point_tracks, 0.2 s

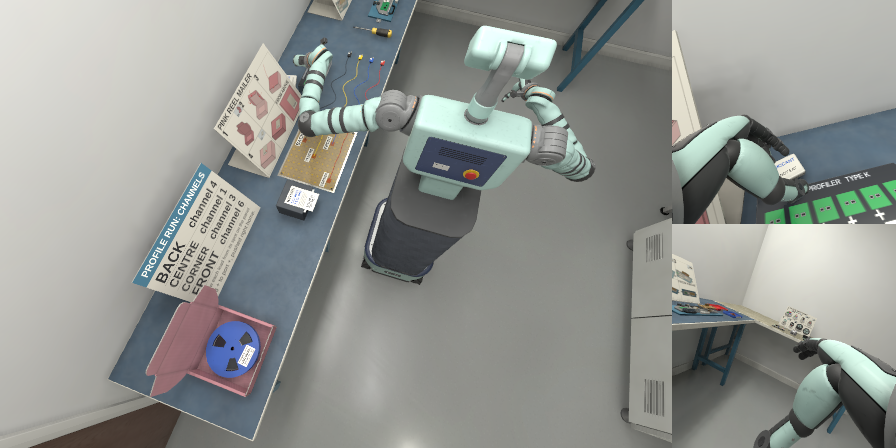R 701 -572 1296, -31 -17 94, 32 -95 -6, 81, tips 13 -29 91, 18 107 92, 4 108 94. L -144 -701 1388, 5 -23 97, 99 12 -2, 22, tips 13 -15 104, 13 -63 105, 5 -37 60. Base. Camera 1175, 0 -34 -94
0: (532.6, 75.4, 1.183)
1: (502.0, 95.3, 1.299)
2: (510.7, 71.4, 1.293)
3: (0.013, -0.029, 0.091)
4: (0.018, 0.107, 0.092)
5: (0.004, 0.108, 0.094)
10: (297.8, 55.2, 1.272)
11: (307.0, 63.6, 1.388)
12: (297.4, 62.6, 1.389)
13: (0.013, -0.015, 0.104)
14: (0.013, -0.063, 0.105)
15: (0.005, -0.037, 0.060)
base: (0.000, 0.000, 0.000)

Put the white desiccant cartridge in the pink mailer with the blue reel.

0: (532.4, 75.4, 1.183)
1: (501.9, 95.3, 1.299)
2: (510.6, 71.4, 1.293)
4: (0.018, 0.108, 0.092)
10: (297.6, 55.2, 1.272)
11: (307.0, 63.6, 1.388)
12: (297.3, 62.6, 1.389)
15: (0.005, -0.037, 0.062)
